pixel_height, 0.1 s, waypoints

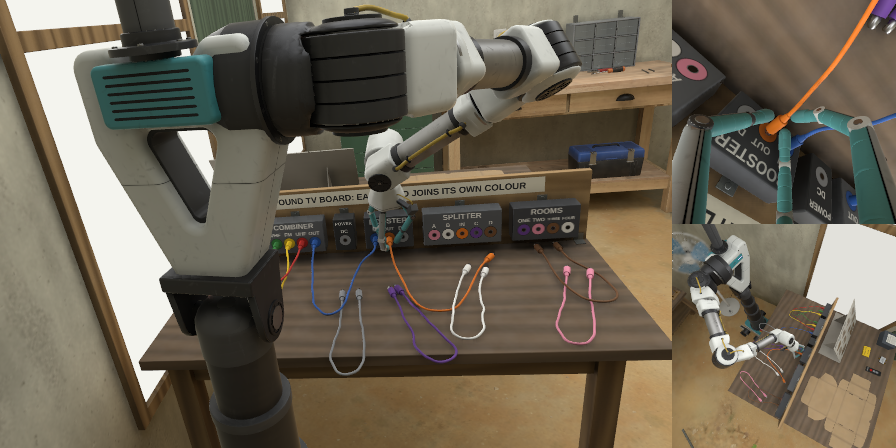R 71 552 1130, 0 92 39, -99 6 -15, 21, tips 0 -21 199, 14 8 198, -11 8 198. Base. Camera 616, -5 40 92, 99 11 0

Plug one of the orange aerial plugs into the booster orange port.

R388243062481484495501t500502500i501500500m498501500 B500500500
